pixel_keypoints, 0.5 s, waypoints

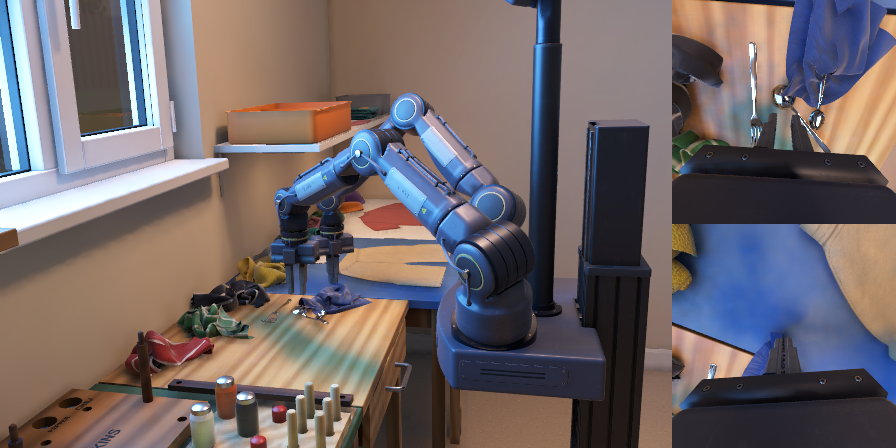R -8 150 1825, 3 98 19, 96 -8 26, 2. L -96 161 1634, 3 97 22, 96 3 -27, 20. Base. Camera 1353, -4 -97 -23

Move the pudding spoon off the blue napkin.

R495516500493580501498579499 L484535499494605498479604499 B500500500
